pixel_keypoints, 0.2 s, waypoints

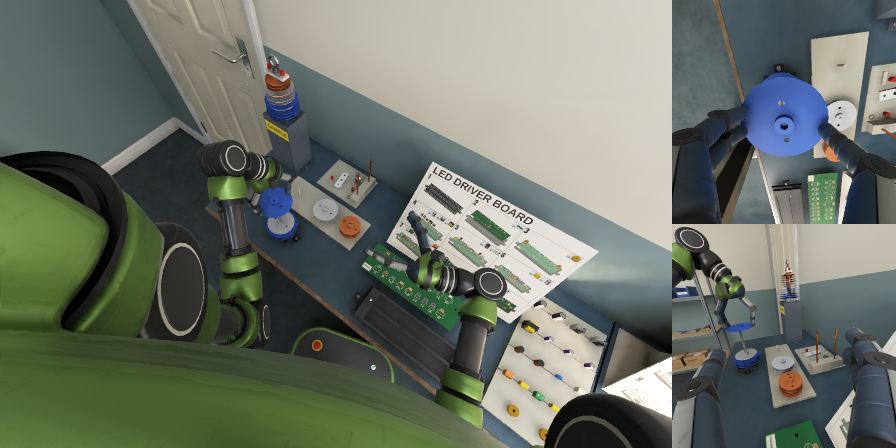R 140 26 693, -62 -69 36, 78 -55 29, 126, tips 0 -75 146, 12 74 147, -12 74 147. L -175 -69 784, -1 45 89, 77 -57 29, 78, tips 0 47 145, 12 -48 146, -12 -48 146. Camera 848, 0 -46 -89

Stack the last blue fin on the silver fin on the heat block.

R590568502533538501575490501t500500500i500500500m500500500 L428426504449453501425477506t500491500i500508500m500508500
